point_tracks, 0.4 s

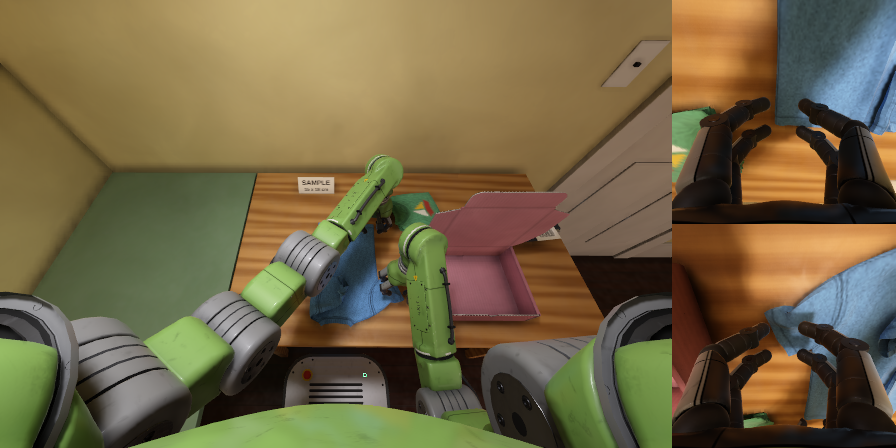R 175 179 726, 0 54 84, -100 0 0, 31, tips 18 -23 146, 18 24 146, -18 24 146, -18 -24 146. L 119 7 838, 0 54 84, -100 0 0, 31, tips 18 23 146, 18 -23 147, -18 -23 147, -18 23 146. Base. Head 0 57. Camera 752, 0 -54 -84
0: (406.1, 269.2, 0.625)
1: (404.9, 285.3, 0.726)
2: (387.2, 285.3, 0.726)
3: (0.018, -0.023, 0.146)
4: (0.018, 0.024, 0.146)
5: (-0.018, 0.024, 0.146)
6: (-0.018, -0.024, 0.146)
10: (375.6, 203.2, 0.737)
11: (363.2, 225.1, 0.838)
12: (378.4, 225.0, 0.838)
13: (0.018, 0.023, 0.146)
14: (0.018, -0.023, 0.147)
15: (-0.018, -0.023, 0.147)
16: (-0.018, 0.023, 0.146)
base: (0.000, 0.000, 0.000)
head: (0.000, 0.998)

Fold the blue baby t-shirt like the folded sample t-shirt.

0: (403.9, 271.7, 0.643)
1: (403.1, 287.0, 0.744)
2: (385.8, 287.0, 0.744)
3: (0.018, -0.023, 0.147)
6: (-0.018, -0.023, 0.146)
10: (375.3, 207.7, 0.751)
11: (363.1, 228.7, 0.853)
12: (378.2, 228.7, 0.853)
14: (0.018, -0.024, 0.146)
16: (-0.018, 0.024, 0.146)
head: (0.002, 0.998)
